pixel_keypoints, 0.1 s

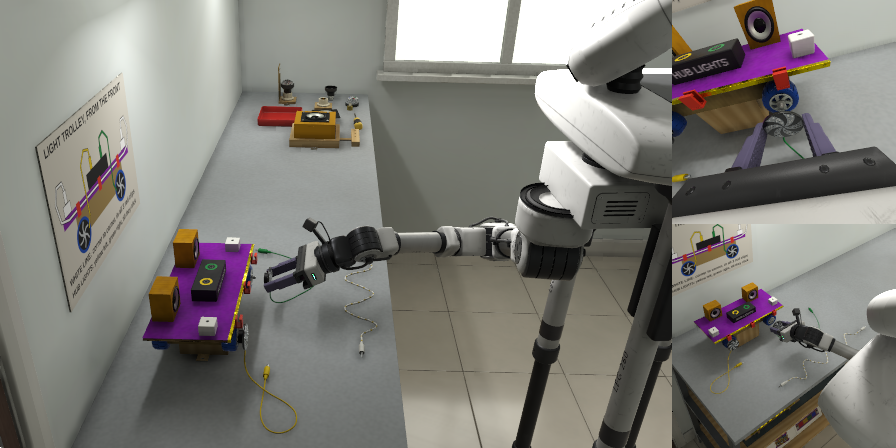R -143 123 1433, -91 36 20, 1 -47 88, 50. Base. Camera 868, 2 -88 -47

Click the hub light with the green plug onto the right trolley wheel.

R483554501433592504435571497
